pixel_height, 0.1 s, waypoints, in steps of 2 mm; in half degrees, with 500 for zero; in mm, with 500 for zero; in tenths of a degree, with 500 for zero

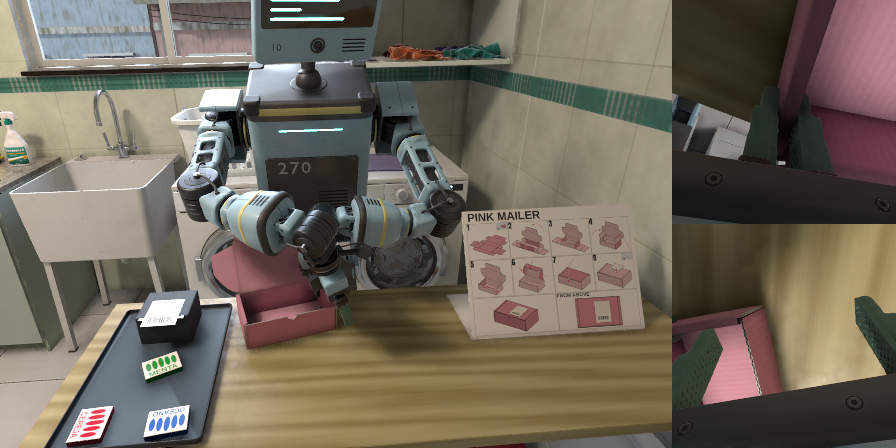R -4 547 801, 21 94 26, 35 18 -92, 100. L -52 612 955, -6 99 10, -94 -3 -33, 10. Base. Camera 1440, -1 40 91, 100 2 0

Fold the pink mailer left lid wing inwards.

R338302446500499500500 L323289414500499500499 B500491500
